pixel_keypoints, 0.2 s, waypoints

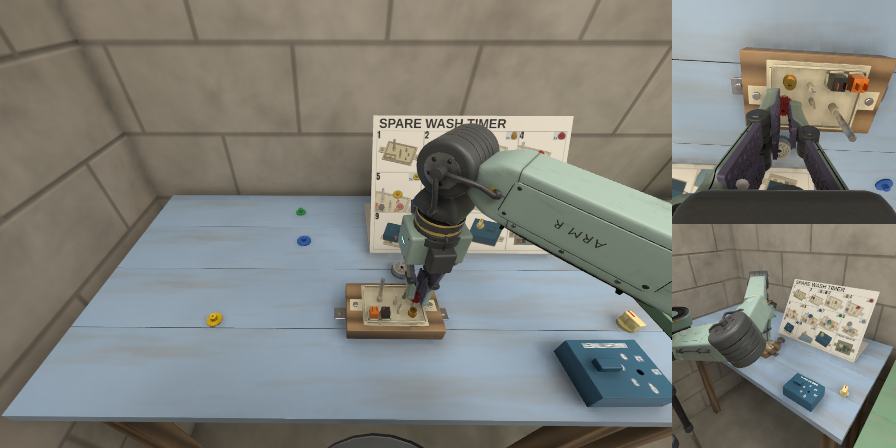R 139 112 480, 0 76 65, -100 3 -3, 7. Base. Camera 477, 0 -76 -65

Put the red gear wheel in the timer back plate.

R593525505585598504572599504 B500500500
